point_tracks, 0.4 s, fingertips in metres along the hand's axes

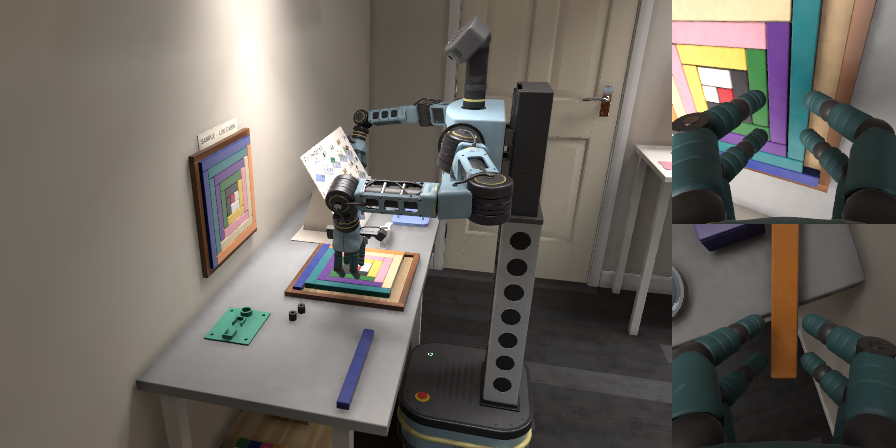R 59 -217 2215, -25 97 0, -83 -22 51, 28, tips 19 -22 131, 19 22 131, -19 23 131, -19 -22 131. L 38 104 1310, 10 77 64, -25 64 -73, 28, tips 18 23 131, 19 -22 131, -19 -22 131, -19 22 131. Base. Camera 675, -1 -92 -38
0: (356.6, 142.0, 2.215)
1: (354.2, 171.2, 2.203)
2: (344.3, 169.2, 2.228)
3 thumb: (0.019, -0.022, 0.131)
4 index: (0.019, 0.022, 0.131)
5 middle: (-0.019, 0.023, 0.131)
6 ring: (-0.019, -0.022, 0.131)
10: (346.3, 228.4, 1.234)
11: (348.4, 272.9, 1.293)
12: (352.9, 259.0, 1.328)
13 thumb: (0.018, 0.023, 0.131)
14 index: (0.019, -0.022, 0.131)
15 middle: (-0.019, -0.022, 0.131)
16 ring: (-0.019, 0.022, 0.131)
base: (0.000, 0.000, 0.000)

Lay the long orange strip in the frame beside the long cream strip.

0: (352.8, 138.9, 2.186)
1: (352.1, 169.0, 2.186)
2: (342.2, 167.1, 2.211)
6 ring: (-0.019, -0.023, 0.131)
10: (346.4, 228.3, 1.234)
11: (348.5, 272.8, 1.293)
12: (353.0, 259.0, 1.328)
